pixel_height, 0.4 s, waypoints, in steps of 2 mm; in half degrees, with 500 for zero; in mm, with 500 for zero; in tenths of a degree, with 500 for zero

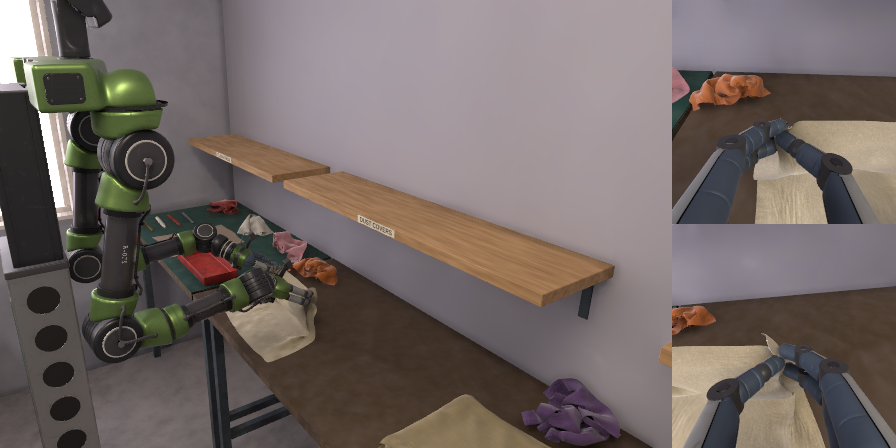R -84 691 1355, 71 50 49, 57 0 -82, 0, tips 0 -8 145, 12 3 148, -12 5 147. L -202 692 1555, 78 50 38, 44 0 -90, 0, tips 0 0 143, 12 -6 148, -12 -14 143. Base. Camera 1607, 0 33 94, 100 0 0

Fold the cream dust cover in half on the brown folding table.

R293307443509499487500t500526486i500479488m500480489 L261277443507501486500t500480488i500523488m500505498 B500500500
